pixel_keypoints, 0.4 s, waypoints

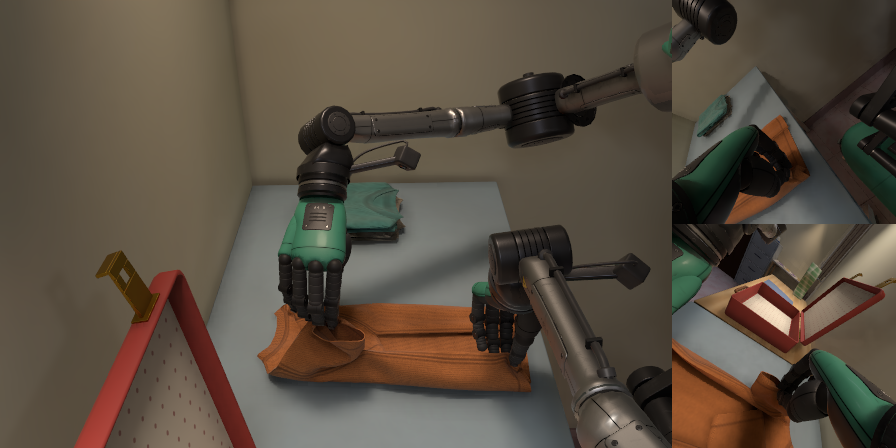R -5 107 836, 4 92 38, -15 38 -91, 0, tips 14 46 121, 17 58 126, 4 54 124, -13 50 122, -28 52 110. L 218 158 831, 4 90 44, -12 44 -89, 0, tips 12 -46 122, 17 -55 126, 3 -56 126, -12 -49 122, -27 -51 110. Base. Camera 630, -5 -85 -53

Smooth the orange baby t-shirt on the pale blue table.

R495488548500616542496628538t505521489i502480492m500494497r500501500l500501500 L684561518680699513678684513t507476488i502518493m501510495r500500500 B500500500
